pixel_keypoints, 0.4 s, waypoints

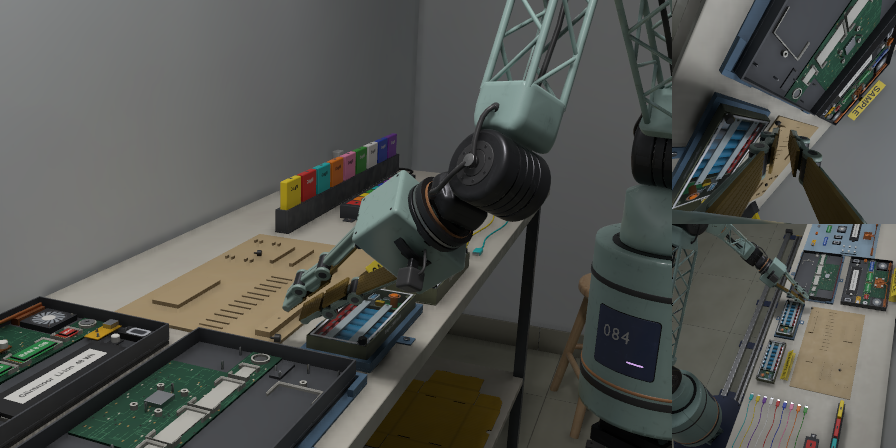R -41 106 1074, -66 47 59, -73 -59 -35, 19. Base. Camera 1299, 2 -96 -28

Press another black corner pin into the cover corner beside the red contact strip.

R529555527468611518451607501 B500500500
